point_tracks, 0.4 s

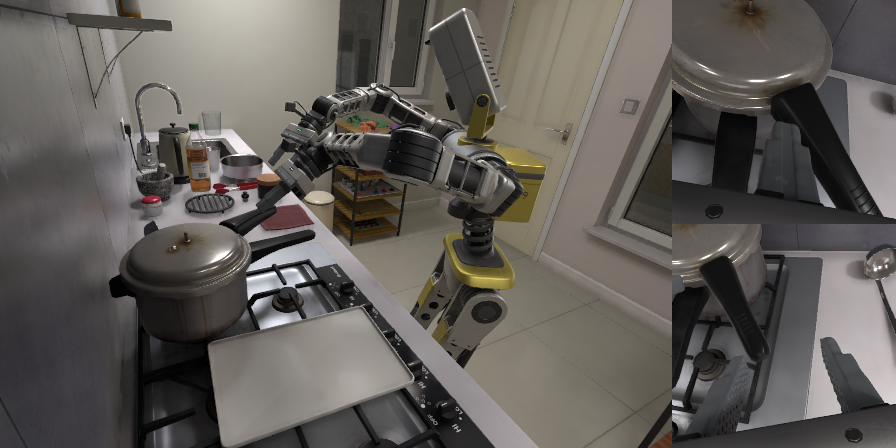R -154 -165 987, -59 79 -17, -69 -39 61, 58. L -171 -43 830, -75 65 -5, -44 -44 79, 0. Base. Camera 582, 6 -89 -45
0: (305.4, 131.3, 1.007)
1: (287.9, 167.7, 0.963)
2: (271.0, 159.6, 1.011)
10: (300.8, 171.4, 0.836)
11: (260.5, 203.1, 0.838)
12: (262.9, 206.5, 0.822)
base: (0.000, 0.000, 0.000)

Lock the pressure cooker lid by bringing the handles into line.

0: (285.2, 151.3, 0.959)
1: (278.3, 193.6, 0.915)
2: (254.5, 186.8, 0.946)
10: (326.0, 186.8, 0.792)
11: (284.2, 209.7, 0.838)
12: (282.3, 213.3, 0.821)
